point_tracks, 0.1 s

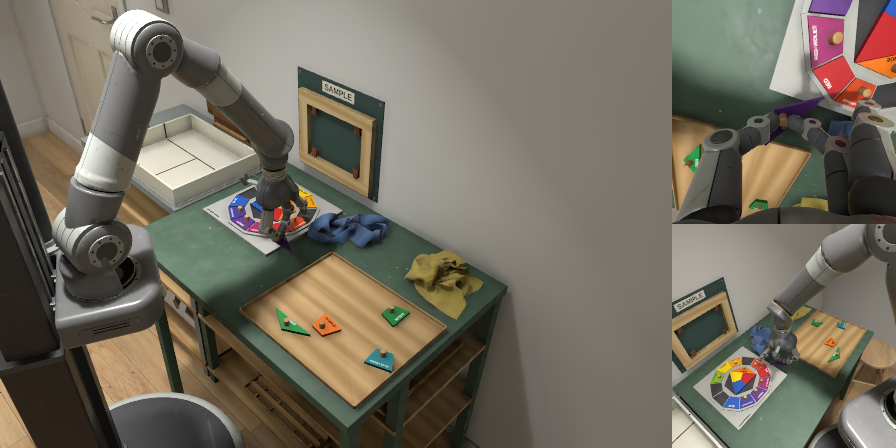R -152 20 1520, 0 80 61, 48 -53 70, 8, tips 0 -18 175, 30 102 174, 0 14 177, -30 95 176. Camera 1009, 2 -80 -60
0: (275.2, 193.1, 1.447)
1: (274.9, 233.3, 1.510)
2: (280.7, 227.6, 1.530)
3: (0.000, -0.018, 0.175)
4: (0.030, 0.102, 0.174)
5: (0.000, 0.014, 0.177)
6: (-0.030, 0.095, 0.176)

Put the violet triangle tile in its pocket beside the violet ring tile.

0: (266.9, 181.6, 1.491)
1: (268.1, 220.3, 1.557)
2: (271.1, 216.1, 1.572)
3: (0.000, -0.008, 0.171)
4: (0.030, 0.108, 0.170)
5: (0.000, -0.001, 0.171)
6: (-0.030, 0.095, 0.177)
